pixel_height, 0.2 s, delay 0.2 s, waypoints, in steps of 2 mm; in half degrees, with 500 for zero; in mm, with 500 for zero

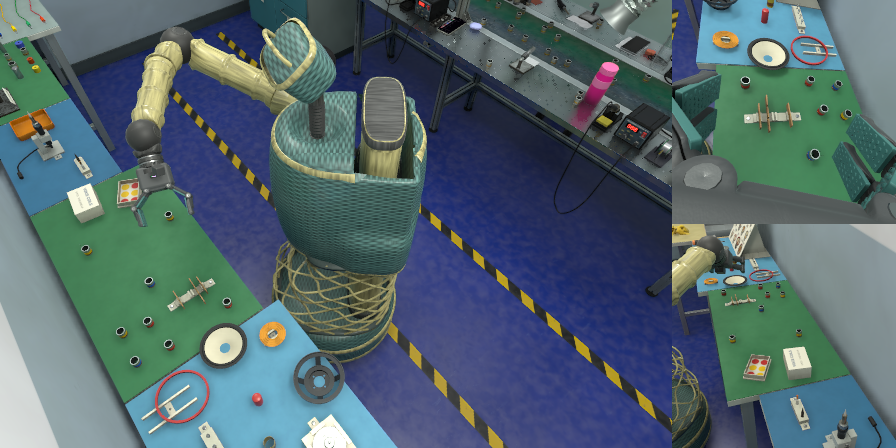R -439 961 703, 26 60 -75, -94 -1 -34, 112. Camera 1987, 1 81 59, 100 -1 0

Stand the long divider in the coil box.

R177251489513473507500
